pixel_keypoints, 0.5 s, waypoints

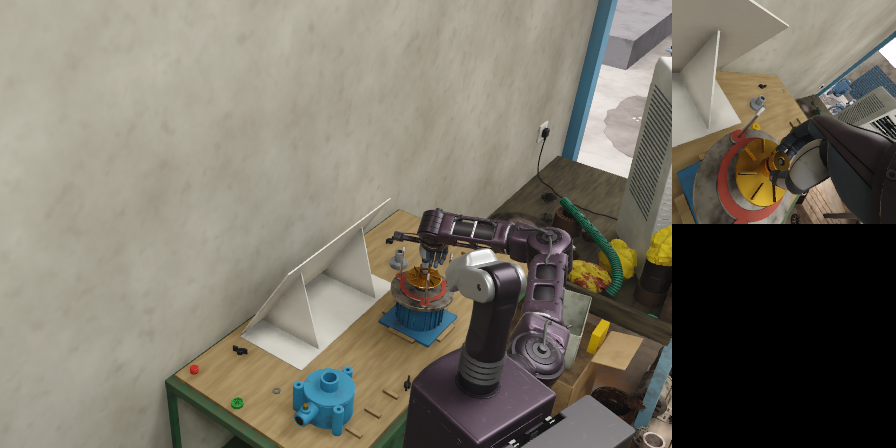R 220 104 1793, -5 84 53, 25 -51 83, 19, tips 11 24 104, 18 56 105, 3 55 105, -11 53 102, -23 54 92. Base. Camera 1238, 5 -84 -54

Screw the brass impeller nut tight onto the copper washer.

R594499500592569499584553501t500497500i501503500m500504500r500503500l500503500 B500500500
